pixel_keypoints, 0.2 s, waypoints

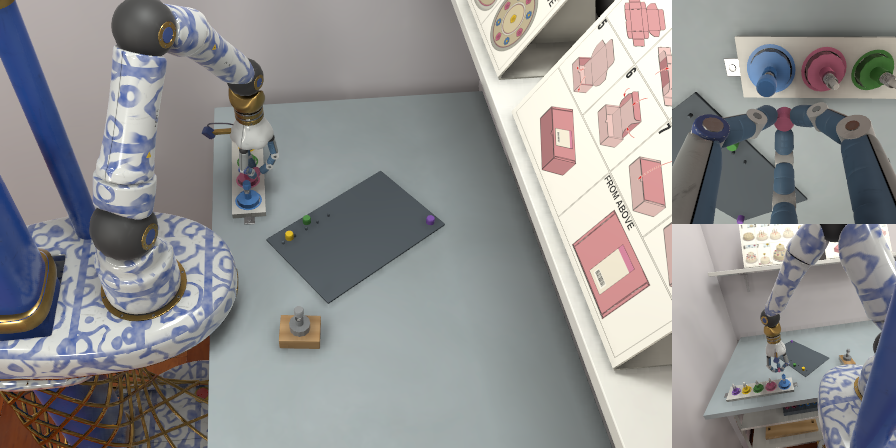R -178 -124 1584, 0 66 75, 41 -69 60, 14, tips 0 -15 146, 13 7 146, -12 7 147. Base. Camera 1220, 0 -65 -76

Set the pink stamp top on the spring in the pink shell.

R407339515409404517413396511t500508497i493497496m508494495 B500500500
